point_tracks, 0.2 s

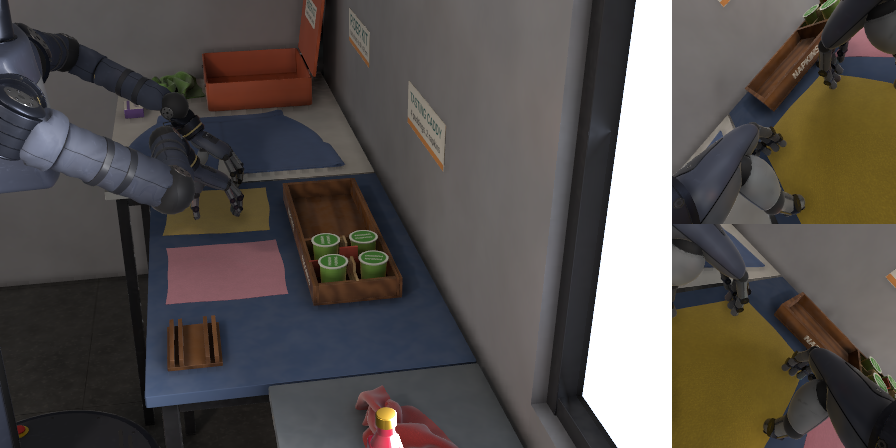R -287 -30 2150, 1 90 44, 94 -16 31, 74, tips 15 3 124, 21 91 126, 4 92 125, -12 92 122, -28 93 108. L -302 -104 2311, 1 90 44, -99 -7 16, 74, tips 15 -2 124, 21 -91 126, 4 -92 125, -13 -92 121, -27 -94 108. Base. Camera 960, -1 -90 -44
0: (211.0, 163.5, 2.098)
1: (195.0, 213.4, 2.136)
2: (233.6, 207.3, 2.165)
3: (0.015, 0.003, 0.124)
4: (0.021, 0.091, 0.126)
5: (0.004, 0.092, 0.125)
6: (-0.012, 0.092, 0.122)
7: (-0.028, 0.093, 0.108)
10: (213.6, 138.5, 2.257)
11: (199.1, 181.4, 2.318)
12: (234.6, 183.6, 2.303)
13: (0.015, -0.002, 0.124)
14: (0.021, -0.091, 0.126)
15: (0.004, -0.092, 0.125)
16: (-0.013, -0.092, 0.121)
17: (-0.027, -0.094, 0.108)
base: (0.000, 0.000, 0.000)

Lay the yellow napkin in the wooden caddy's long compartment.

0: (211.1, 165.4, 2.100)
1: (195.1, 215.2, 2.138)
2: (233.9, 209.0, 2.167)
3: (0.015, 0.002, 0.124)
4: (0.021, 0.092, 0.126)
10: (213.3, 138.9, 2.257)
11: (198.7, 181.8, 2.318)
12: (234.5, 184.0, 2.303)
14: (0.021, -0.092, 0.125)
